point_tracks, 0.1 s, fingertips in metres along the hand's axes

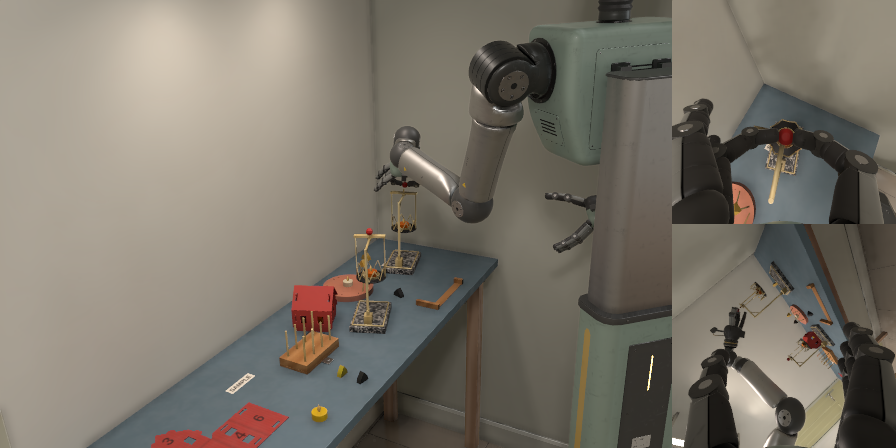R 600 -7 1768, -84 23 48, 8 95 -30, 126, tips 0 -75 145, 23 74 147, 0 74 147, -23 74 147. L 213 -122 2027, 6 49 87, 99 10 -12, 12, tips 0 18 129, 23 -84 142, 0 -12 131, -23 -84 142. Base. Camera 871, -5 -93 -35
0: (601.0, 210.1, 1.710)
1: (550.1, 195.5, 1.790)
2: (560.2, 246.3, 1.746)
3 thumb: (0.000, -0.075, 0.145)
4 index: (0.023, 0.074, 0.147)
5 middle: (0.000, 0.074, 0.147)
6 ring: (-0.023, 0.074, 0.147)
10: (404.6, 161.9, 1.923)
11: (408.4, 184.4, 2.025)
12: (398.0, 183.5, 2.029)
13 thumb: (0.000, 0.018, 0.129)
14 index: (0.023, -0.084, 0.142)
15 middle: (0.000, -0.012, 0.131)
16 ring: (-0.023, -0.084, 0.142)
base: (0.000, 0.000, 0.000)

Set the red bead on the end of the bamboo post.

0: (601.0, 210.0, 1.710)
1: (550.1, 195.5, 1.790)
2: (560.2, 246.3, 1.746)
10: (404.1, 162.3, 1.924)
11: (405.9, 184.7, 2.027)
12: (399.5, 184.1, 2.029)
13 thumb: (0.000, 0.014, 0.127)
14 index: (0.023, -0.085, 0.142)
15 middle: (0.000, -0.007, 0.128)
16 ring: (-0.023, -0.083, 0.142)
